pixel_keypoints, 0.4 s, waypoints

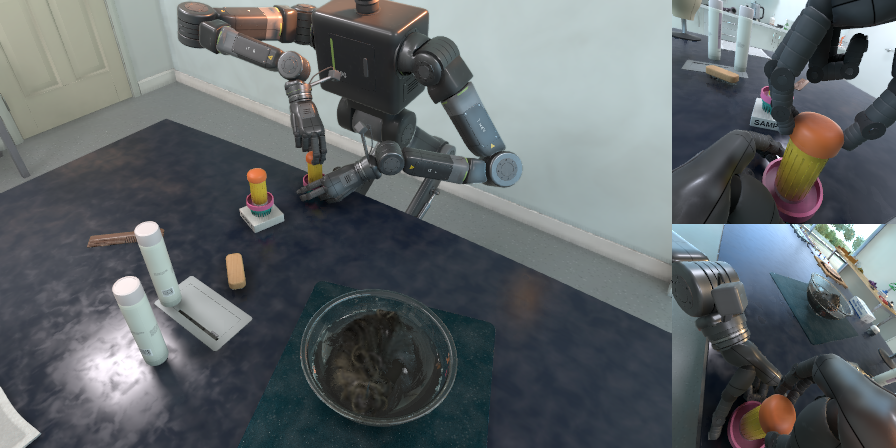R -56 -180 1201, 0 76 64, 33 61 -72, 36, tips 14 21 124, 24 73 125, 5 72 125, -10 43 56, -22 42 51. L -58 -104 1262, -63 15 77, 63 -48 61, 87, tips 15 4 124, 24 -97 126, 6 -97 125, -10 -40 66, -21 -39 59. Base. Camera 765, 1 -76 -65

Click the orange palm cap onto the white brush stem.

R477337504476393500480405509t506544482i497476493m500478492r500500500l501499501 L507426499489432494469452505t500487500i500512500m500512500r500500500l500499499 B500500500
